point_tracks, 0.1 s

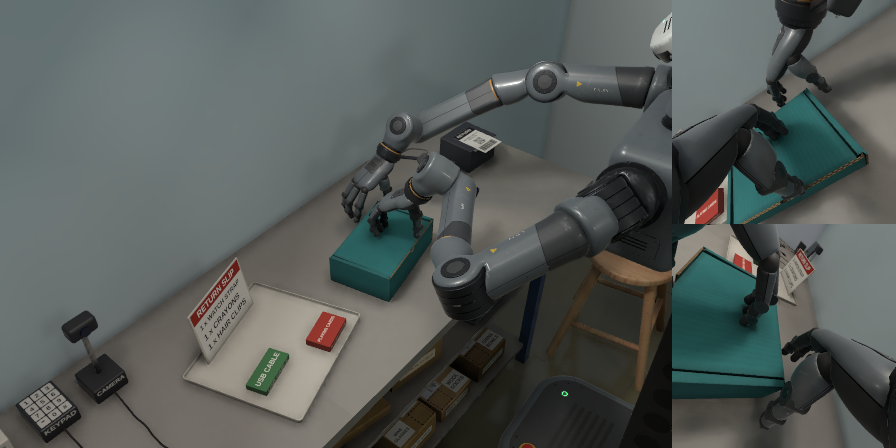R 91 -41 1764, 3 77 64, -85 36 -39, 90, tips 17 -7 124, 28 100 125, 6 100 125, -17 100 121. L 151 11 1649, 11 79 60, 87 22 -44, 72, tips 17 -3 124, 27 -90 125, 6 -92 124, -17 -91 121. Camera 1165, -4 -77 -64
0: (371.0, 168.3, 1.687)
1: (388.4, 199.5, 1.786)
2: (352.5, 214.4, 1.743)
3: (0.017, -0.007, 0.124)
4: (0.028, 0.100, 0.125)
5: (0.006, 0.100, 0.125)
6: (-0.017, 0.100, 0.121)
10: (395.7, 186.1, 1.576)
11: (416.3, 231.9, 1.628)
12: (381.1, 223.4, 1.669)
13: (0.017, -0.003, 0.124)
14: (0.027, -0.090, 0.125)
15: (0.006, -0.092, 0.124)
16: (-0.017, -0.091, 0.121)

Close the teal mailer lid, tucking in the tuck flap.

0: (370.6, 161.7, 1.679)
1: (386.2, 194.1, 1.775)
2: (353.8, 207.4, 1.737)
3: (0.017, 0.001, 0.124)
4: (0.028, 0.092, 0.125)
5: (0.006, 0.093, 0.125)
6: (-0.016, 0.091, 0.121)
10: (394.9, 185.6, 1.575)
11: (416.5, 231.2, 1.626)
12: (381.4, 223.5, 1.667)
13: (0.016, -0.003, 0.124)
14: (0.027, -0.091, 0.125)
15: (0.006, -0.089, 0.125)
16: (-0.016, -0.091, 0.121)
